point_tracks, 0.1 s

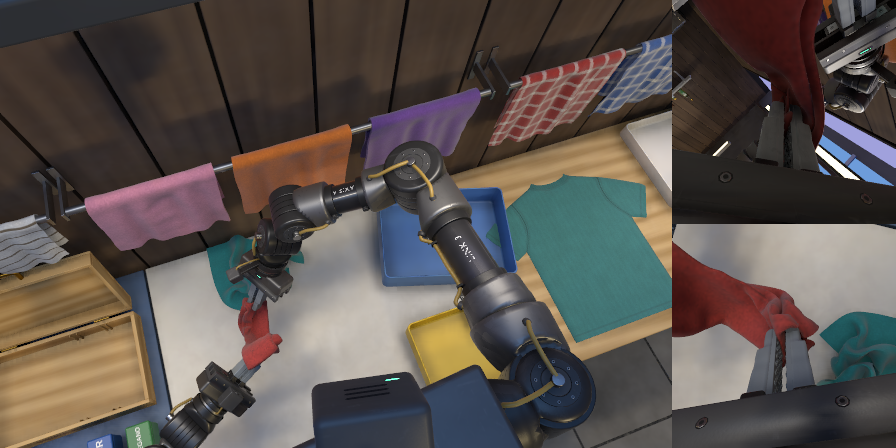R -178 171 1096, -33 71 63, -76 -59 27, 6. L -150 257 993, 69 -72 10, -60 -64 -48, 4. Camera 1284, 0 -42 -91
0: (267.1, 265.4, 1.020)
1: (258.0, 305.0, 1.092)
2: (249.6, 297.5, 1.099)
10: (216.4, 397.8, 0.981)
11: (255.5, 349.4, 0.987)
12: (263.4, 355.5, 0.998)

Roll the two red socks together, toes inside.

0: (273.2, 272.0, 1.048)
1: (261.5, 311.3, 1.115)
2: (253.1, 303.3, 1.122)
10: (216.6, 398.3, 0.981)
11: (255.7, 350.4, 0.984)
12: (262.6, 355.4, 0.994)
